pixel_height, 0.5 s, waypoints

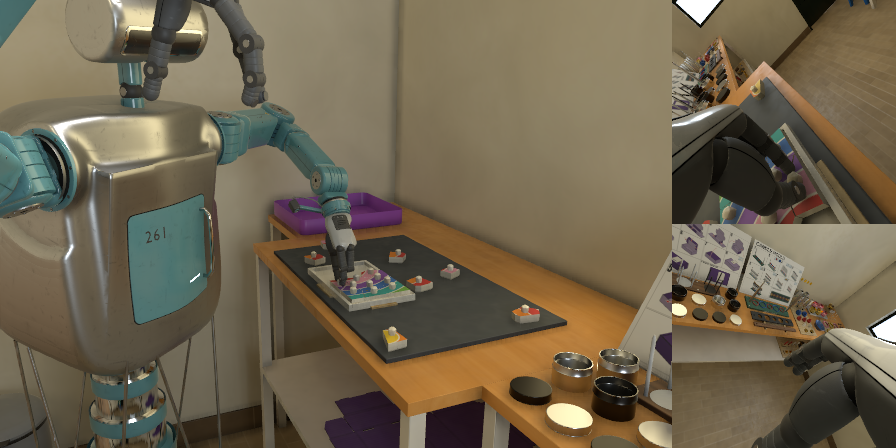R -125 21 558, 0 100 0, 91 0 -41, 96, tips 15 -12 123, 21 106 124, 4 106 125. L 8 447 1204, 1 100 0, -35 0 94, 5, tips 15 -33 124, 16 -60 126, 7 -45 64. Base. Camera 496, 0 26 97, 100 0 0

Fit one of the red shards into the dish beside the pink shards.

L340267066500496500512t500508500i499491500m500500505
